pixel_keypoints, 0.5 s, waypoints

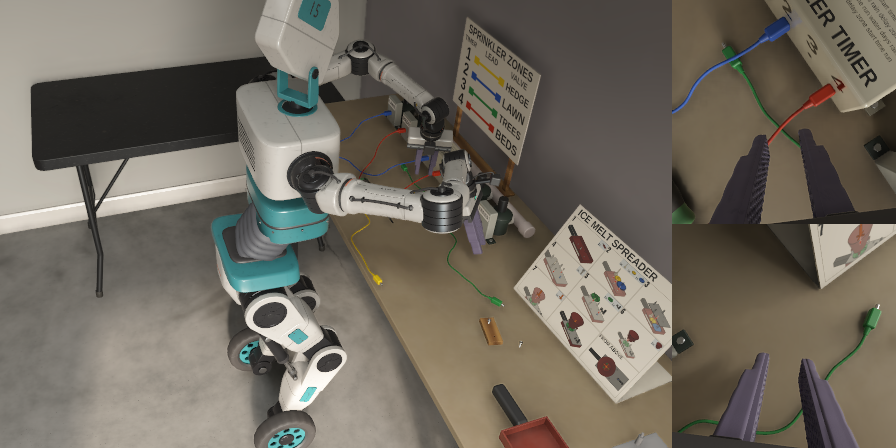R 386 57 1803, 32 81 48, -38 58 -72, 30. L 273 -168 2073, -2 57 82, 99 9 -4, 30. Base. Camera 2070, 4 -77 -63

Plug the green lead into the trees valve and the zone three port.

R652531457663583453653598456 L603411475600445481585449474 B500500500
